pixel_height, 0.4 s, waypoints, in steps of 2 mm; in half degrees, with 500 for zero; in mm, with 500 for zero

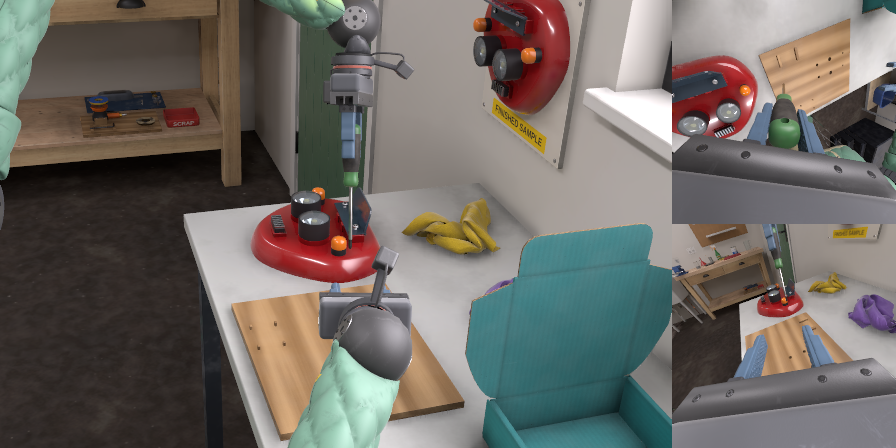R 53 645 1018, -4 26 96, 100 1 4, 50. L 46 582 1350, 2 92 -38, -25 -37 -89, 33. Camera 1608, 2 47 88, 100 -4 0

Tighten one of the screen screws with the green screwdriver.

R357292482500500500500 L350112526528408525468
